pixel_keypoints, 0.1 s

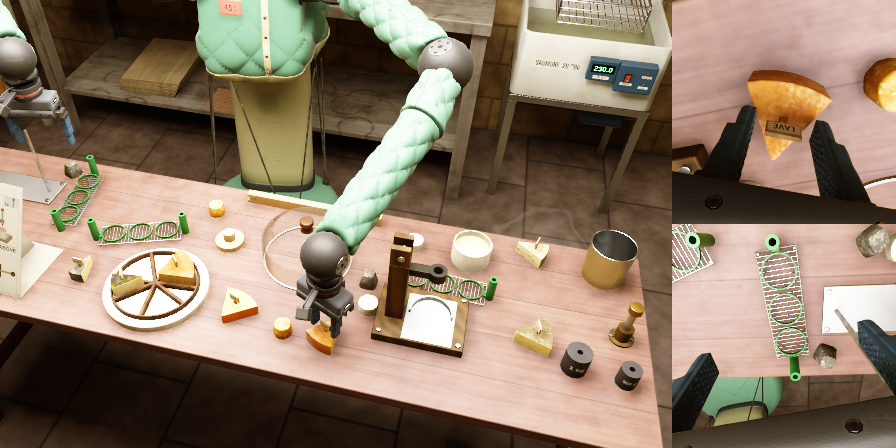R -679 -199 1454, 0 72 69, -100 -4 4, 110. L -22 207 1282, 0 72 69, -77 -44 46, 44. Base. Camera 1093, 1 -72 -69

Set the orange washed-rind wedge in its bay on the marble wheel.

R193306500238373500184370500 L489591500478638499499660501 B500500500
